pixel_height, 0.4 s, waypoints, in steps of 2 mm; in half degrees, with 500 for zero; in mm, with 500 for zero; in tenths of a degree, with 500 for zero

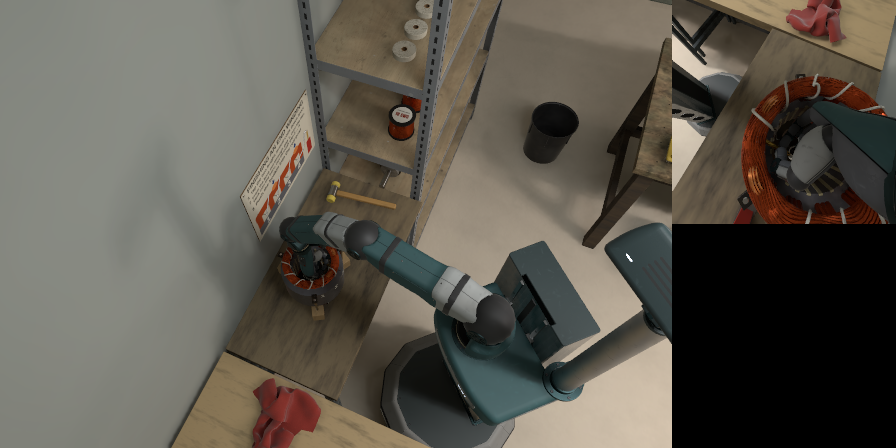R -132 1607 697, 57 75 33, -37 59 -72, 0, tips 18 36 107, 20 52 108, 7 45 63. Base. Camera 2517, -5 88 47, 100 6 0

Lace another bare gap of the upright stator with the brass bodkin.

R328265453494505489500t501505498i501495497m500500500 B500500500
